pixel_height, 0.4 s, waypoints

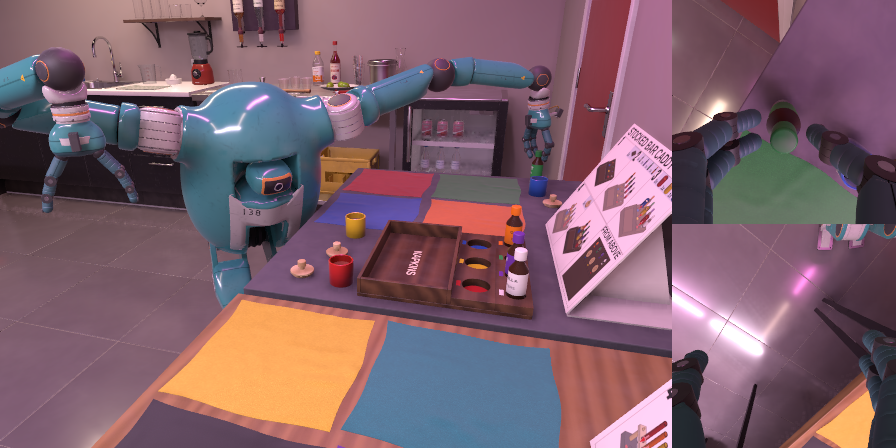R -471 293 856, 0 100 0, 93 0 37, 126, tips 0 -75 146, 12 74 147, -12 74 147. L 627 391 1471, 15 99 3, 23 -1 -97, 38, tips 0 28 146, 12 -27 147, -12 -27 147. Base. Camera 485, -1 38 92, 100 2 0

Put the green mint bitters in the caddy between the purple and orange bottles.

L538153094500500500484t500492500i500509500m500508500
